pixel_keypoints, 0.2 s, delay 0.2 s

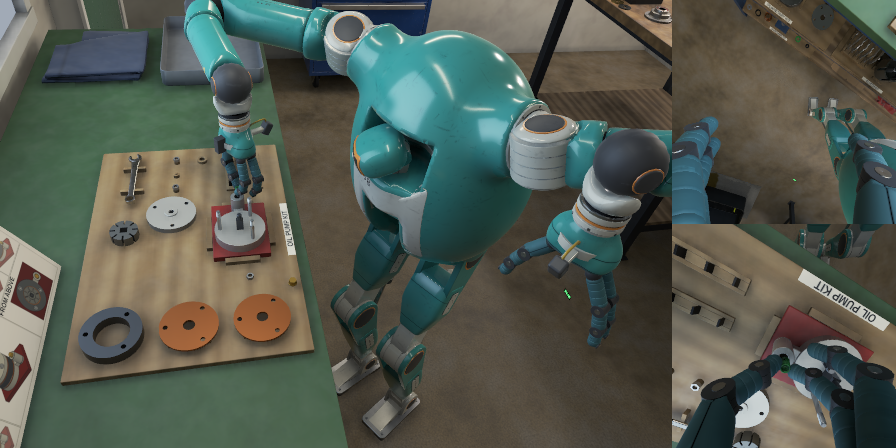R -204 -83 1109, -7 73 68, 67 53 -51, 14, tips 0 -10 146, 12 32 147, -12 10 147. L 299 103 728, -8 72 69, -66 -56 51, 126, tips 0 75 145, 12 -74 147, -12 -74 147. Base. Camera 822, 7 -72 -69

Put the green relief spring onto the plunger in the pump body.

R400372503401439500406446507t500505498i500500500m500492497 L748518500 B500500500
